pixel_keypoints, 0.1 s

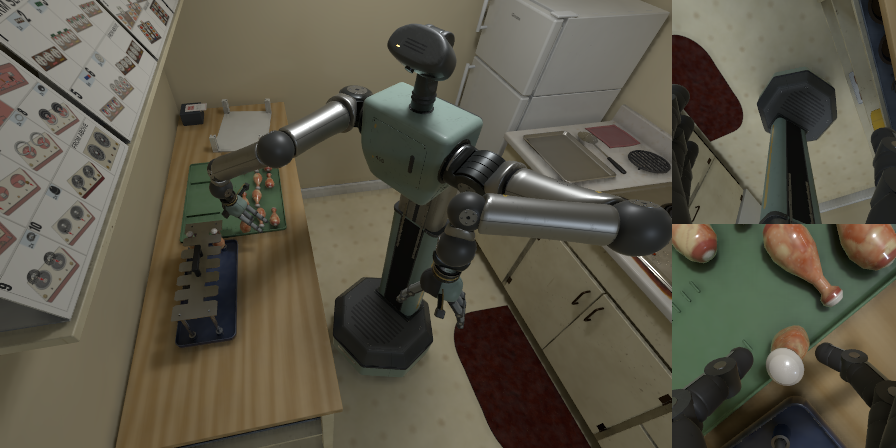R -372 -26 1396, 7 42 91, 90 38 -24, 46, tips 0 -32 145, 23 98 133, 0 31 147, -23 102 129. L 236 204 869, -1 68 74, -94 -25 22, 126, tips 0 76 145, 23 -74 147, 0 -74 147, -23 -74 147. Base. Camera 1106, 1 -68 -74

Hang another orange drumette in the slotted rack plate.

R397461503403481500410493494t500500500i500505495m500500500r500500500 L605581500565608500623635500 B500500500
